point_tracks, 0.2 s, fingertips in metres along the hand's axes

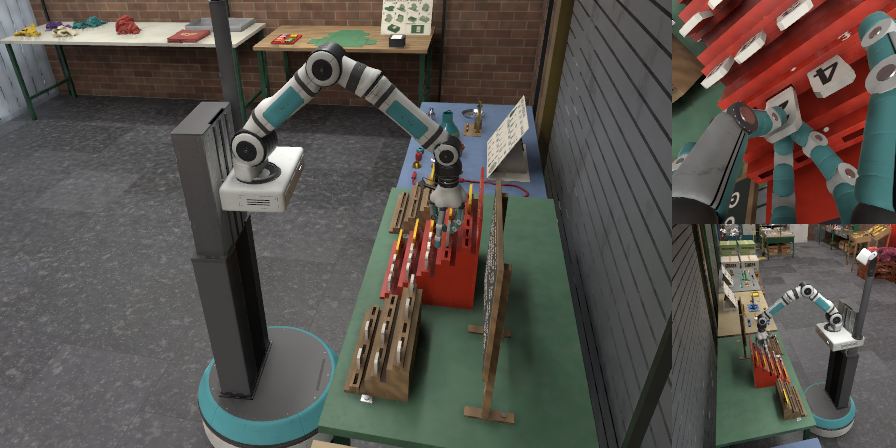R 339 11 1648, 11 85 52, 97 1 -23, 5, tips 0 -10 146, 88 -29 145, 6 9 147, -7 8 147, -89 -29 145. Base. Camera 1144, -5 -84 -54
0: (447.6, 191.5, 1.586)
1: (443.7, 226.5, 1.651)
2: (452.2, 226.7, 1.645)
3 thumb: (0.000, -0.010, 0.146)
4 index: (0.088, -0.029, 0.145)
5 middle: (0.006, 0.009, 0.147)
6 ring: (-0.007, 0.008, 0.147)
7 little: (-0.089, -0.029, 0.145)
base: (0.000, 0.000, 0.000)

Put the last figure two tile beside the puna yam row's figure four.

0: (447.6, 193.3, 1.589)
1: (444.6, 228.3, 1.653)
2: (451.3, 228.4, 1.648)
3 thumb: (0.000, 0.004, 0.138)
5 middle: (-0.001, -0.001, 0.140)
6 ring: (0.001, -0.003, 0.139)
7 little: (-0.089, -0.028, 0.146)
